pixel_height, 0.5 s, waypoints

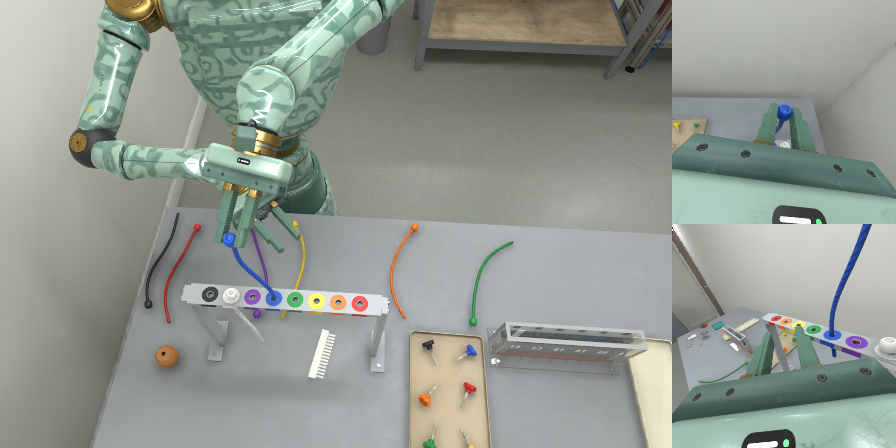R -95 735 402, 67 13 -73, -74 0 -67, 30. L -150 556 309, -26 54 -80, -95 0 31, 18. Base. Camera 1109, 0 86 51, 100 0 0

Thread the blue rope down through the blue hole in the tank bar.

R285239374 L231237550500500500482
